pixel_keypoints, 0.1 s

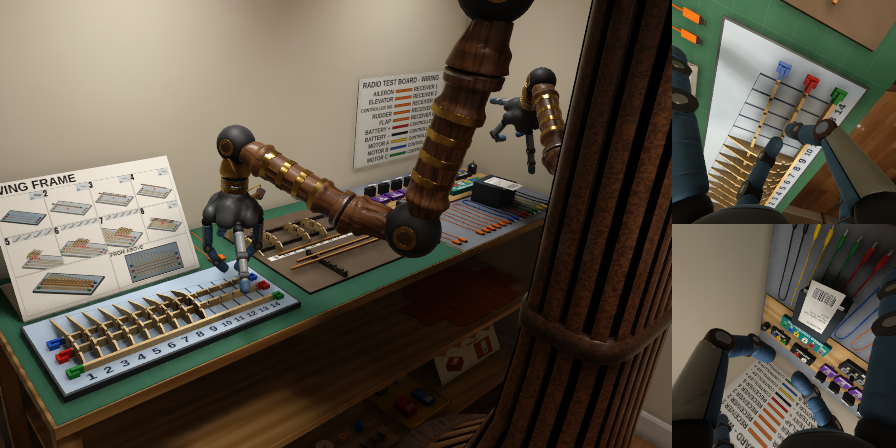R 583 -290 1919, -5 44 90, -95 26 -18, 37, tips 0 -29 163, 146 0 157, 0 28 163, -146 0 158. L -239 93 1312, -10 92 37, 93 -4 36, 11, tips 0 15 178, 146 0 157, 0 -15 179, -146 0 157. Base. Camera 1483, 5 -91 -40

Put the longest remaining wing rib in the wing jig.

R684337500680366500663373499i500500500m500500500r500500500 L408482515413554512400553517t500500500i500500500m500501500r501500501 B500500500
